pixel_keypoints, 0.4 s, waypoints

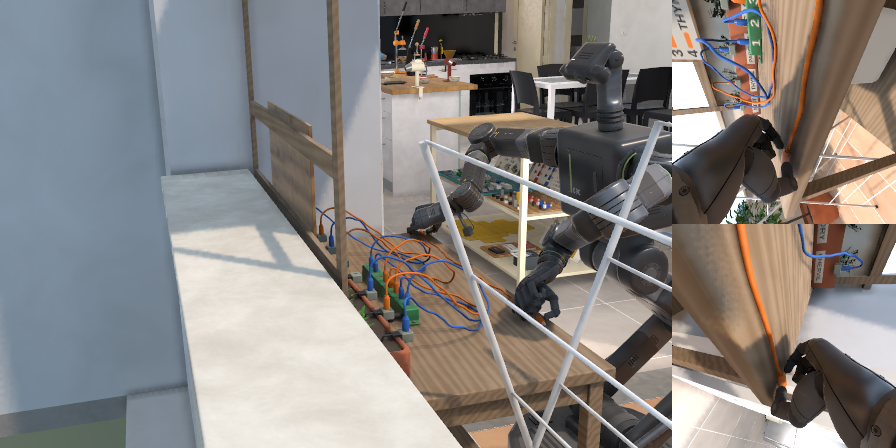R 272 29 2339, -13 44 89, -98 9 -19, 12, tips 17 28 106, 18 66 108, 6 43 74, -10 40 66, -21 39 60. L 462 219 1646, 14 84 -53, 99 -7 14, 12, tips 18 -28 106, 17 -66 107, 7 -44 74, -10 -40 66, -21 -39 59. Base. Camera 685, -4 -96 -27

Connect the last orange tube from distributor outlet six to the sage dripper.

R593490501587514500581515501t500501500i500500500m500500500r500500500l500500500 L688577501710645501694648501t500500500i500500500m500501500r500500500l501499499 B500500500
